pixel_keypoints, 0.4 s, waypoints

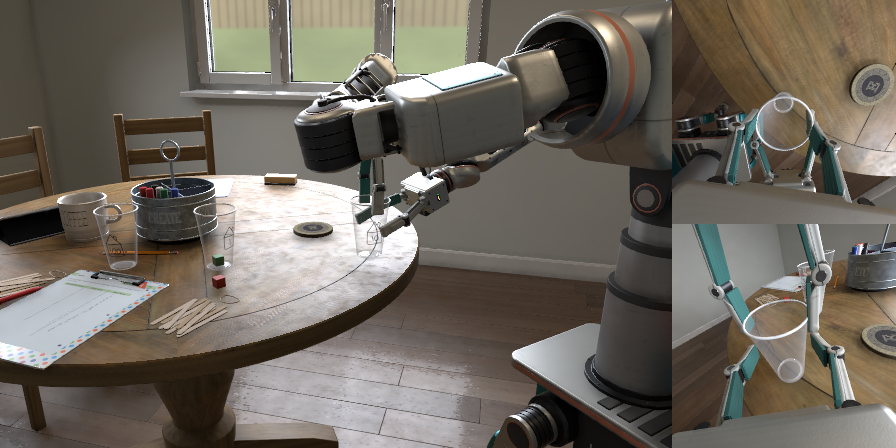R 85 -3 1246, -81 48 -33, -50 -28 82, 89. L 77 -49 1225, 0 95 32, -25 -31 92, 81. Camera 481, -1 -95 -32

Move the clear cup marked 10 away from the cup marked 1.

R577461498548508501523489497 L535388502528460499541478504
